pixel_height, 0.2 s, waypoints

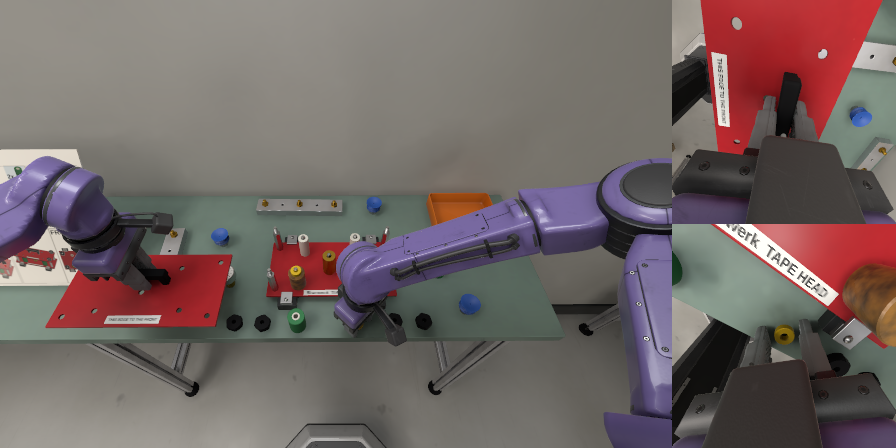R 46 624 236, 0 100 0, 70 0 71, 34. L -339 485 265, 0 100 0, -1 0 100, 20. Base. Head 0 52. Camera 637, 0 78 62, 100 0 0

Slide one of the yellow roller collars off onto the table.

R357321013 L142275154500500500480 E499500
